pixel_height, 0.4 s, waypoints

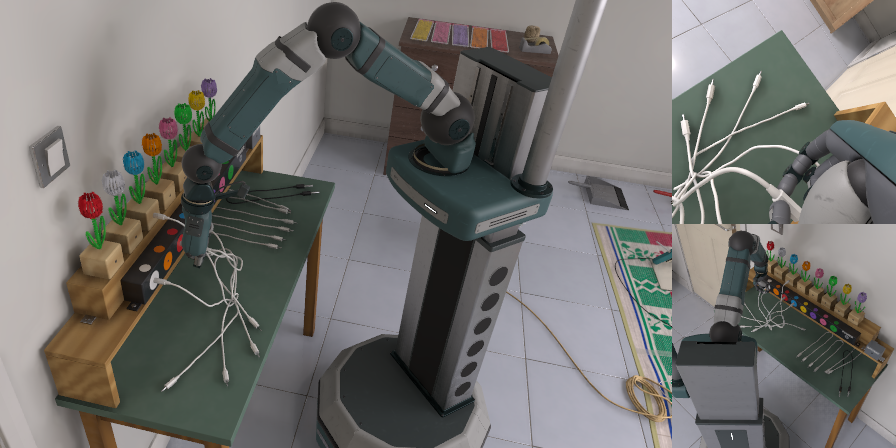R -237 823 996, -5 83 56, -18 54 -82, 1, tips 17 35 106, 20 55 107, 7 45 63. Base. Camera 1040, 4 59 81, 100 -7 0

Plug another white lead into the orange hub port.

R185264166500503499499t501508496i501491495m500500500 B500500500
